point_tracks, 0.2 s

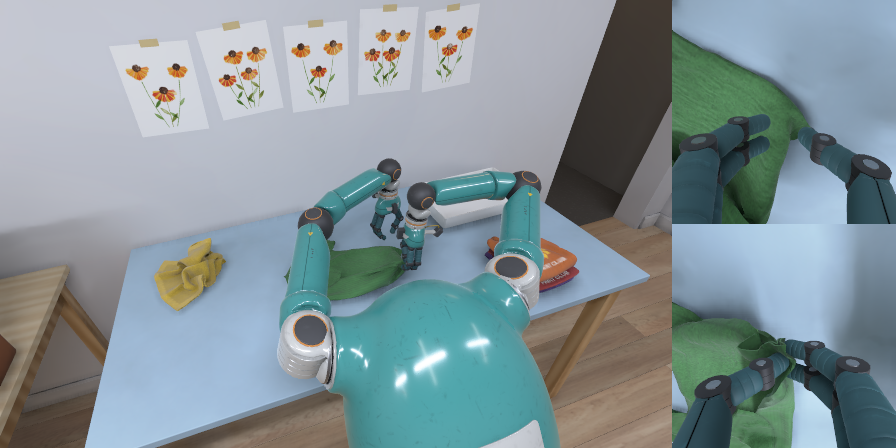R 210 118 1053, -4 81 58, 16 58 -80, 0, tips 0 -4 141, 12 7 145, -12 6 144. L 173 27 1195, 7 79 61, 88 -34 35, 26, tips 0 22 145, 12 -21 146, -12 -21 146. Base. Camera 843, -6 -80 -60
0: (412.6, 230.5, 0.983)
1: (404.7, 260.5, 1.060)
2: (406.9, 265.0, 1.045)
3: (0.000, -0.004, 0.141)
4: (0.012, 0.007, 0.145)
5: (-0.012, 0.006, 0.144)
10: (387.1, 201.4, 1.122)
11: (391.7, 228.6, 1.203)
12: (380.6, 233.2, 1.187)
13: (0.000, 0.022, 0.145)
14: (0.012, -0.021, 0.146)
15: (-0.012, -0.021, 0.146)
base: (0.000, 0.000, 0.000)

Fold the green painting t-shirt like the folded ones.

0: (414.3, 232.1, 0.983)
1: (405.5, 262.1, 1.061)
2: (407.7, 266.6, 1.045)
3: (0.000, 0.018, 0.127)
4: (0.012, -0.014, 0.133)
5: (-0.012, -0.013, 0.134)
10: (394.6, 204.9, 1.125)
11: (399.1, 232.1, 1.204)
12: (387.4, 236.2, 1.191)
14: (0.012, -0.020, 0.146)
